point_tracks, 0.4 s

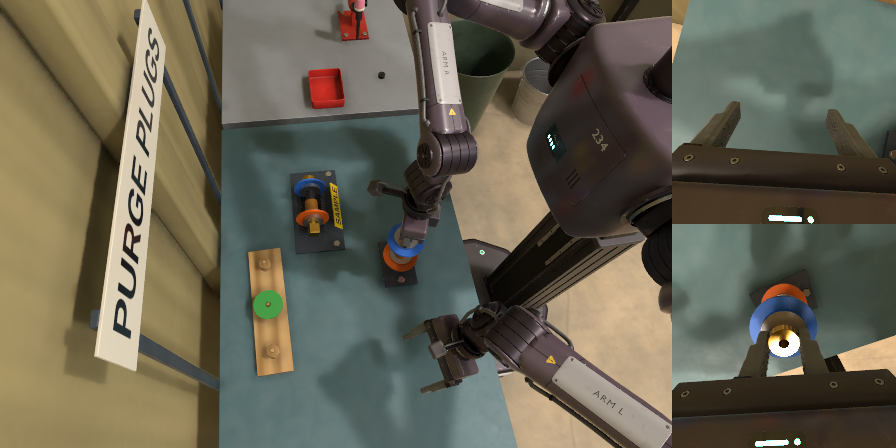R 156 21 940, -1 45 89, 21 -87 45, 31. L 166 277 877, -49 50 71, -26 -86 43, 95. Base. Camera 1819, 1 -45 -89
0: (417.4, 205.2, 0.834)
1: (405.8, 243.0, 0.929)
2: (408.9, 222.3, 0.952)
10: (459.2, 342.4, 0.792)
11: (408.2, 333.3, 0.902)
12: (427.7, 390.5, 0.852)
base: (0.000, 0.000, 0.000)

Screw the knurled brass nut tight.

0: (417.3, 205.1, 0.834)
1: (403.3, 234.4, 0.939)
2: (411.1, 230.4, 0.944)
10: (459.3, 342.5, 0.792)
11: (408.2, 333.3, 0.902)
12: (427.8, 390.5, 0.852)
